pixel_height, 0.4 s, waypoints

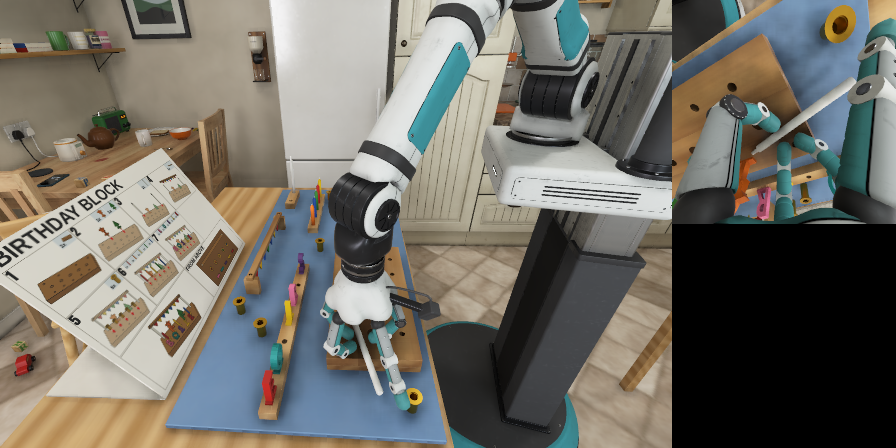R 31 429 346, 0 100 0, -99 0 -12, 25, tips 0 -21 133, 111 -36 131, 12 16 133, -12 16 133, -110 -36 132. Base. Camera 473, -1 51 86, 100 2 0

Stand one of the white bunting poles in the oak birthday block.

R360344037500500500499t500500500i501500499m501501500r499501500l497499497
